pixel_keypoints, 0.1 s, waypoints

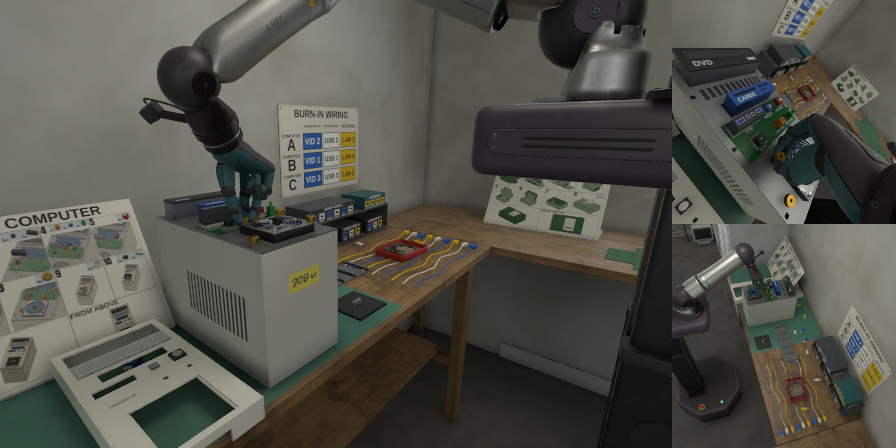R -161 -15 627, 0 97 26, 35 -24 90, 8, tips 14 34 124, 24 57 125, 6 58 125, -10 43 56, -22 42 51. Base. Camera 422, 0 -97 -26

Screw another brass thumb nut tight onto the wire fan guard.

R402380500402486511412484491t502515495i498494498m500497499r500499500l501498501 B500500500
